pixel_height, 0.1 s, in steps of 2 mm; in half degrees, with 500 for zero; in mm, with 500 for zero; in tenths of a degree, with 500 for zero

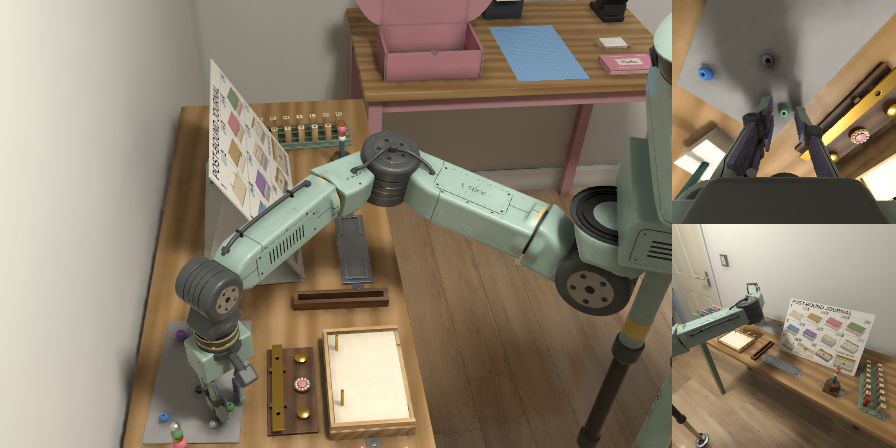R -172 927 671, 0 100 0, 77 0 63, 27. Base. Camera 1760, 0 65 76, 100 0 0

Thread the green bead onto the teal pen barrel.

R228400413 B500500500
